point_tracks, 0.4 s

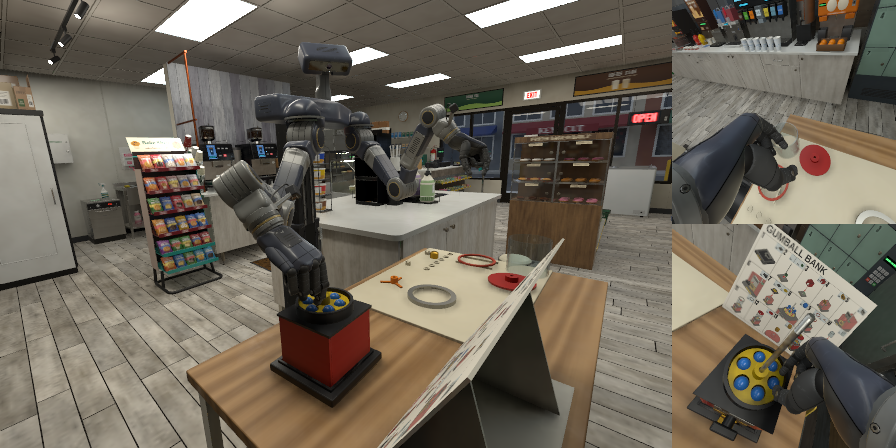R -47 132 556, 12 94 33, 80 10 -59, 8, tips 15 31 123, 16 63 124, 7 44 67, -10 41 60, -21 41 54. L 439 -163 962, 2 98 -22, -100 2 -1, 16, tips 15 -25 124, 15 -68 125, 6 -43 75, -10 -40 66, -21 -39 59. Base. Camera 1314, -4 -97 -22
0: (298.3, 234.5, 0.517)
1: (303.2, 294.2, 0.564)
2: (314.7, 298.0, 0.548)
3: (0.015, 0.031, 0.123)
4: (0.016, 0.063, 0.124)
5: (0.007, 0.044, 0.067)
6: (-0.010, 0.041, 0.060)
7: (-0.021, 0.041, 0.054)
10: (471.0, 135.6, 0.988)
11: (469.9, 170.8, 0.962)
12: (481.3, 170.5, 0.962)
13: (0.015, -0.025, 0.124)
14: (0.015, -0.068, 0.125)
15: (0.006, -0.043, 0.075)
16: (-0.010, -0.040, 0.066)
17: (-0.021, -0.039, 0.059)
base: (0.000, 0.000, 0.000)

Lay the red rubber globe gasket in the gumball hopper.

0: (296.6, 224.9, 0.512)
1: (300.3, 285.5, 0.562)
2: (314.8, 289.9, 0.541)
3: (0.015, 0.026, 0.124)
4: (0.016, 0.067, 0.125)
5: (0.007, 0.044, 0.070)
6: (-0.010, 0.041, 0.063)
7: (-0.021, 0.039, 0.057)
10: (470.8, 135.5, 0.989)
11: (469.7, 170.7, 0.963)
12: (481.1, 170.4, 0.963)
16: (-0.010, -0.040, 0.065)
